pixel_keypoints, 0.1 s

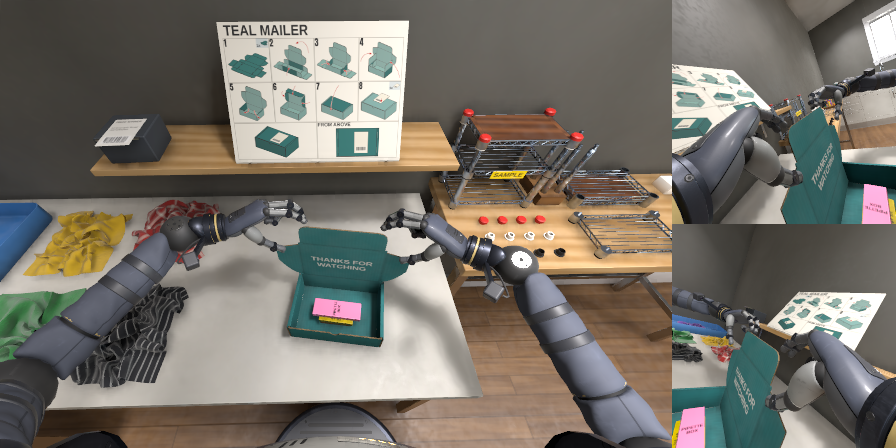R 133 41 590, -75 25 62, -46 -86 -21, 74, tips 15 3 124, 24 91 126, 6 91 125, -10 40 66, -21 39 60. L -103 21 608, 77 38 51, -57 77 28, 74, tips 15 -2 125, 24 -91 125, 7 -91 125, -10 -40 66, -21 -39 60. Base. Head 0 50. Camera 737, 0 -64 -77

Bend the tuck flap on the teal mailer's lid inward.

R608510516564556516544499512t500500500i500499500m500500500r500500500l500500500 L408484513448535511469493512t500499500i500502500m500501500r500500499l500500499 B500500500 E499499
